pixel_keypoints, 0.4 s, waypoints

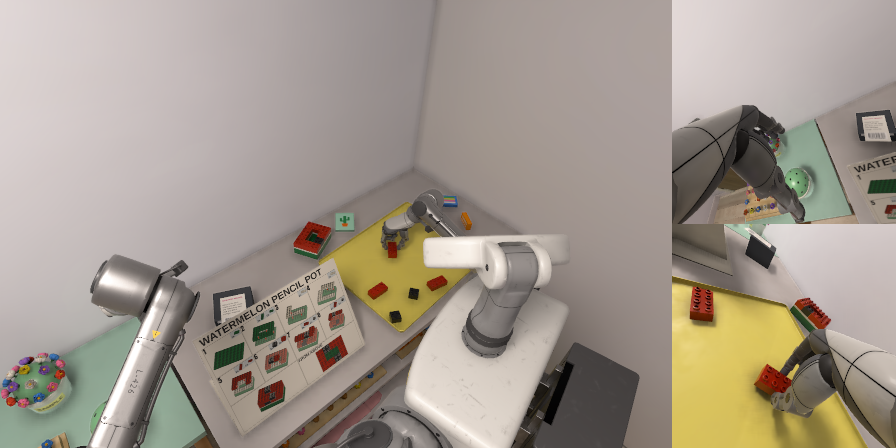R 208 83 1495, 1 73 68, -100 -4 5, 15, tips 15 29 134, 17 74 136, 6 47 80, -11 43 71. L -382 186 798, 1 73 68, 79 41 -46, 104, tips 9 10 133, 25 -112 135, 6 -113 135, -11 -113 131. Base. Camera 1913, -1 -73 -68

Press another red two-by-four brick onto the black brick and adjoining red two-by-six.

R546482479547520481542519481t502524492i503475492m500500494r500500495 L282582500323666500287617500 B500500500
